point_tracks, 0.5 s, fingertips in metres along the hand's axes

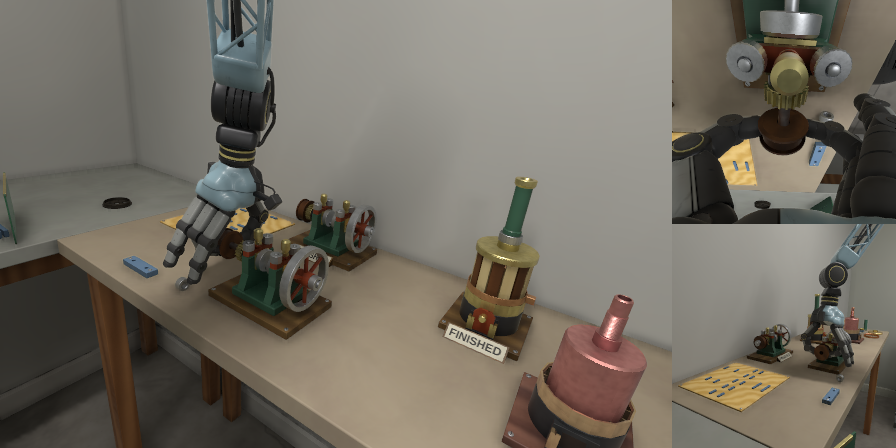R -208 46 725, -22 87 44, -57 26 -78, 41, tips 0 -35 158, 30 95 176, 0 30 159, -30 99 175. Base. Camera 1253, 9 -93 -36
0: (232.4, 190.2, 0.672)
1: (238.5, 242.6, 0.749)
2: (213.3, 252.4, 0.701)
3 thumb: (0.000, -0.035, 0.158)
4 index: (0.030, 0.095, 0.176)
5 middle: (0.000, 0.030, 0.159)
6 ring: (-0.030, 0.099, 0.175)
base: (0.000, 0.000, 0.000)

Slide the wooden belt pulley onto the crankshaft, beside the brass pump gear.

0: (237.4, 192.1, 0.665)
1: (240.2, 246.0, 0.736)
2: (221.1, 253.6, 0.699)
3 thumb: (0.000, -0.026, 0.154)
5 middle: (0.000, 0.016, 0.155)
